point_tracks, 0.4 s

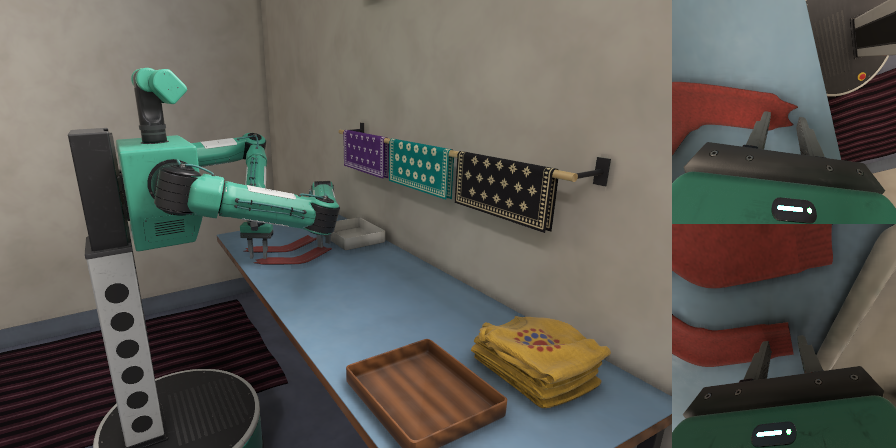R -46 71 1737, 2 95 32, 58 -27 77, 40. L -286 114 1638, 1 95 31, -100 -2 8, 39. Base. Camera 637, -3 -95 -31
0: (322.4, 211.8, 1.699)
1: (318.6, 243.5, 1.714)
2: (327.8, 238.9, 1.760)
10: (255.4, 223.0, 1.601)
11: (249.5, 253.9, 1.640)
12: (265.4, 254.2, 1.635)
base: (0.000, 0.000, 0.000)

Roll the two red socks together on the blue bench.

0: (322.5, 215.4, 1.704)
1: (318.7, 247.0, 1.719)
2: (327.9, 242.3, 1.765)
10: (255.6, 227.0, 1.606)
11: (249.9, 257.6, 1.645)
12: (265.6, 258.0, 1.640)
